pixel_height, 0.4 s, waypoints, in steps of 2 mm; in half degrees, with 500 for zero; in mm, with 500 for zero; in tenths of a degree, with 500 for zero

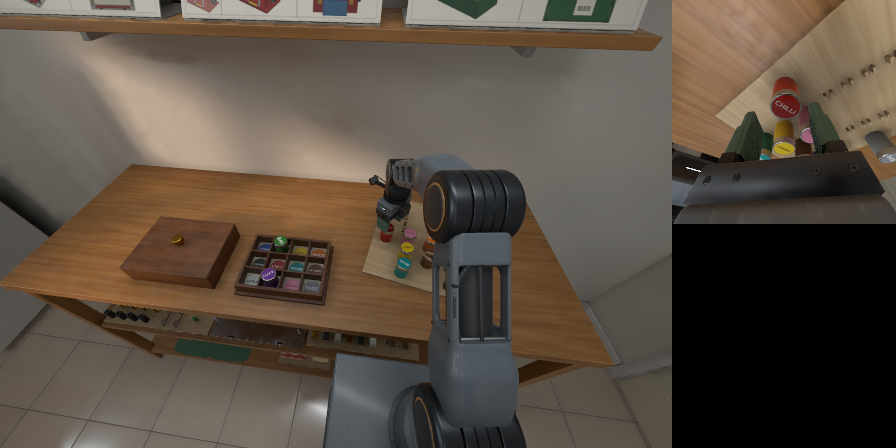R 169 590 534, -1 100 0, 73 1 68, 57. Base. Camera 1569, 0 75 66, 100 0 0

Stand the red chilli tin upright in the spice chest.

R388224477500500500500 B500500500
